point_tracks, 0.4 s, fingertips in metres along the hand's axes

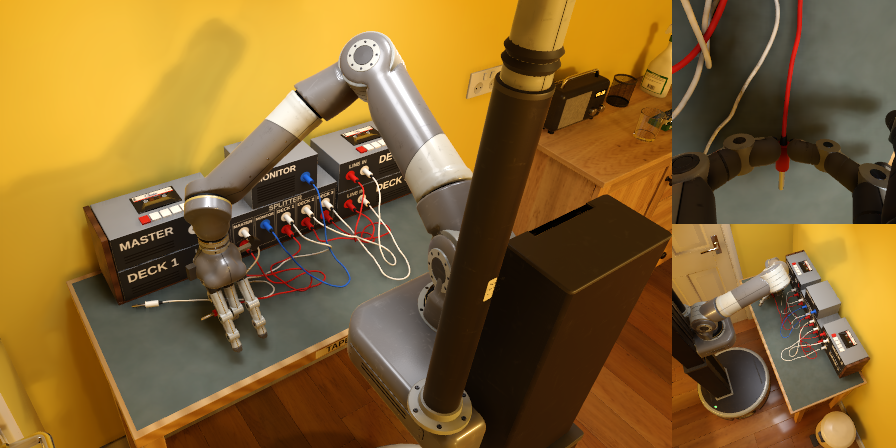R -243 186 1278, 0 81 58, 61 46 -64, 5, tips 0 -15 157, 30 107 170, 0 13 159, -30 108 170. Camera 996, 4 -78 -63
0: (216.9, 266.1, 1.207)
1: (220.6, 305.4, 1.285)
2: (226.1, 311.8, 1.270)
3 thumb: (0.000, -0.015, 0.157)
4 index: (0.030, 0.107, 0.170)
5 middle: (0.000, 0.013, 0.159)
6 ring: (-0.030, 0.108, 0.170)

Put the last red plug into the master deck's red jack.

0: (218.9, 241.8, 1.198)
1: (223.2, 283.3, 1.275)
2: (224.3, 289.3, 1.260)
3 thumb: (0.000, 0.000, 0.147)
4 index: (0.030, 0.097, 0.175)
5 middle: (0.000, -0.013, 0.142)
6 ring: (-0.030, 0.102, 0.173)
